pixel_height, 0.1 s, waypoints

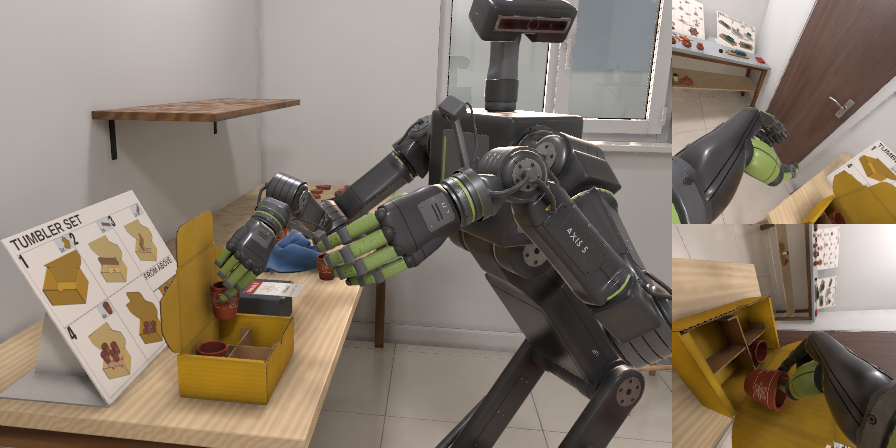R -191 372 1002, -64 77 -7, 11 0 -99, 0, tips 16 37 124, 17 51 125, 7 45 63, -10 43 56, -22 41 51. L 6 193 696, -80 48 36, 41 -1 91, 40, tips 15 -19 124, 21 -74 126, 4 -74 125, -12 -75 122, -27 -77 109. Base. Camera 507, 0 24 97, 100 -1 0

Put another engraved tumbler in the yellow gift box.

R226319086499500500500t502511496i502490496m500500500r500499500l501499500 L338242314500500500501t499500501i500499500m500500500r500500500l500500500 B500501500
